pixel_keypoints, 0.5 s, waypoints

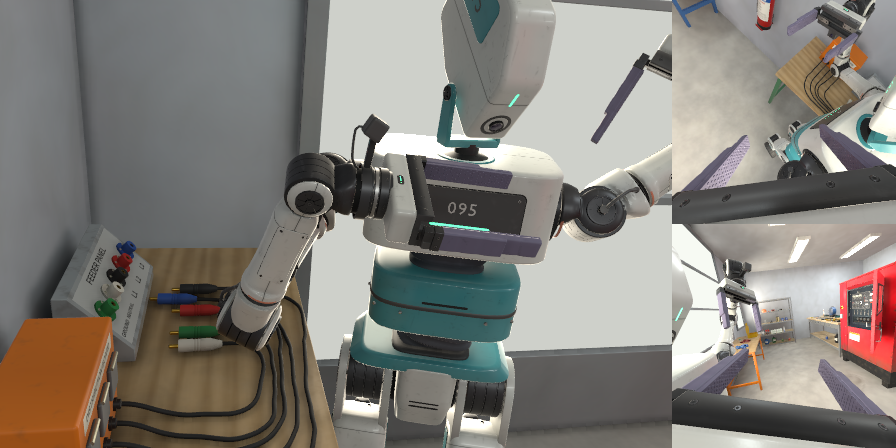R 224 -17 743, 99 12 11, 1 62 -78, 128. L 452 -98 870, -48 85 20, -79 -52 31, 128. Base. Camera 751, 8 -92 -38

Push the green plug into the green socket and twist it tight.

R582461500661429499690536499 L850291498 B500500425
